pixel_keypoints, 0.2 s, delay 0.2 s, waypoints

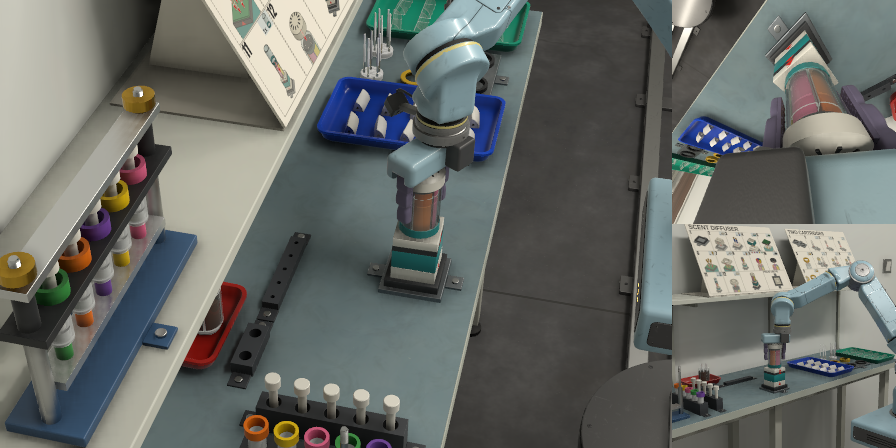R 128 -41 1429, -1 79 62, -69 44 -57, 56. Camera 1001, 0 -78 -63

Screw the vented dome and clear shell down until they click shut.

R612350490633468477580469506
